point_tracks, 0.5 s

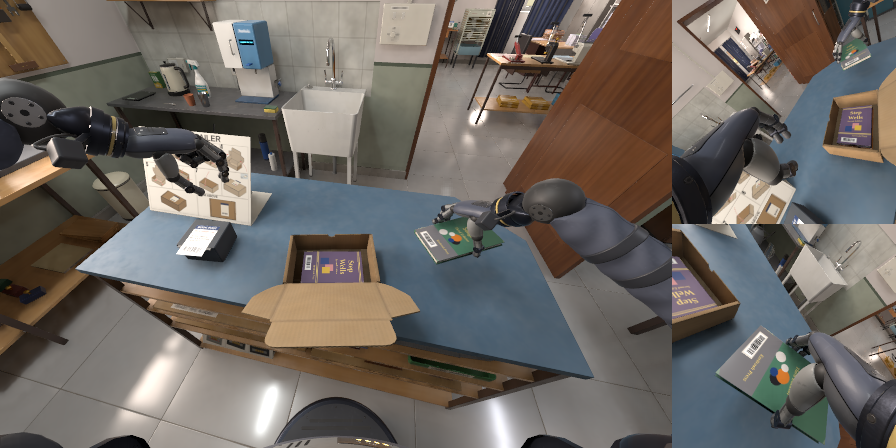R 298 34 566, 0 70 72, -36 -67 65, 96, tips 1 -13 119, 22 112 121, 3 108 123, -13 105 120, -31 110 98. L -251 -84 449, 20 55 81, -74 63 -24, 36, tips 15 -21 124, 24 -72 126, 6 -72 125, -10 -40 66, -21 -39 60. Base. Head 0 46. Camera 589, 0 -70 -72
0: (474.0, 199.6, 0.481)
1: (470.2, 253.7, 0.529)
2: (437.9, 221.1, 0.604)
3: (0.001, -0.013, 0.119)
4: (0.022, 0.112, 0.121)
5: (0.003, 0.108, 0.123)
6: (-0.013, 0.105, 0.120)
7: (-0.031, 0.110, 0.098)
10: (159.3, 127.3, 0.352)
11: (196.9, 189.5, 0.442)
12: (221.6, 173.2, 0.455)
13: (0.015, -0.021, 0.124)
14: (0.024, -0.072, 0.126)
15: (0.006, -0.072, 0.125)
16: (-0.010, -0.040, 0.066)
17: (-0.021, -0.039, 0.060)
base: (0.000, 0.000, 0.000)
head: (-0.001, 0.800)

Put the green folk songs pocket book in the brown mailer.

0: (405.2, 200.8, 0.498)
1: (405.0, 253.3, 0.545)
2: (386.1, 221.3, 0.622)
3: (-0.001, 0.002, 0.121)
4: (0.022, 0.111, 0.122)
5: (0.004, 0.099, 0.124)
6: (-0.012, 0.090, 0.122)
7: (-0.031, 0.111, 0.099)
10: (158.9, 127.4, 0.352)
11: (196.7, 189.6, 0.442)
12: (221.4, 173.3, 0.455)
13: (0.014, -0.020, 0.124)
15: (0.007, -0.071, 0.125)
16: (-0.010, -0.040, 0.067)
17: (-0.021, -0.039, 0.059)
